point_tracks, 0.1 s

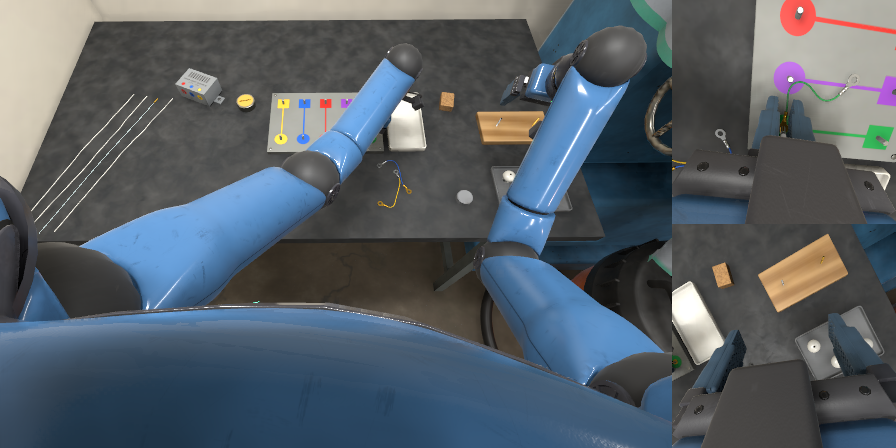R 392 -240 648, 16 -10 98, 95 28 -12, 94. L 67 -227 836, -29 38 88, 4 -91 41, 14. Camera 703, 0 -40 -92
0: (564.2, 83.1, 0.531)
1: (502.9, 95.6, 0.655)
2: (561.8, 109.2, 0.641)
10: (380.3, 101.3, 0.731)
11: (361.1, 129.0, 0.843)
12: (361.0, 139.8, 0.829)

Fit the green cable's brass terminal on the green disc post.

0: (564.2, 83.1, 0.531)
1: (502.9, 95.6, 0.656)
2: (561.7, 109.2, 0.642)
10: (382.8, 97.4, 0.720)
11: (363.0, 126.0, 0.832)
12: (362.9, 136.8, 0.818)
